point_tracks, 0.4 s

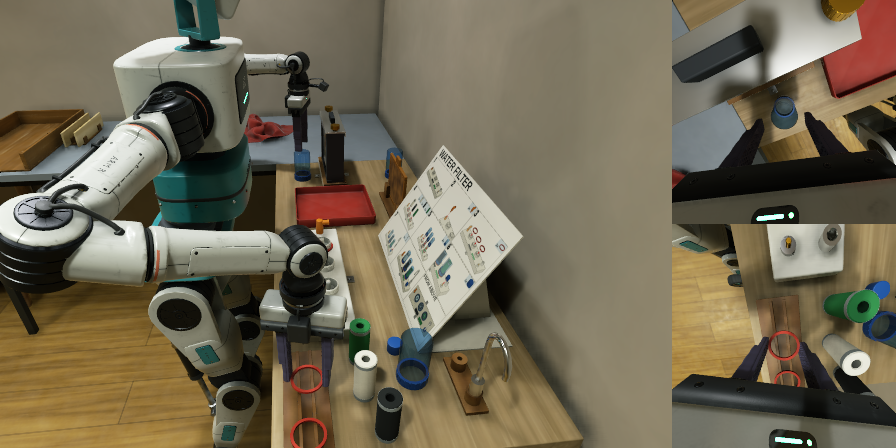R -50 260 734, 0 86 52, 99 8 -13, 56. L -118 -275 1442, 0 85 52, -15 52 -84, 76. Base. Camera 648, 0 -85 -52
0: (303.6, 322.4, 0.672)
1: (284.6, 370.7, 0.738)
2: (327.9, 376.2, 0.729)
10: (298.7, 106.9, 1.379)
11: (297.2, 147.3, 1.401)
12: (303.3, 137.2, 1.482)
base: (0.000, 0.000, 0.000)

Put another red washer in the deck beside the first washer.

0: (310.7, 274.0, 0.731)
1: (293.5, 322.6, 0.798)
2: (331.0, 326.9, 0.789)
10: (298.8, 107.0, 1.379)
11: (297.3, 147.3, 1.402)
12: (303.4, 137.2, 1.482)
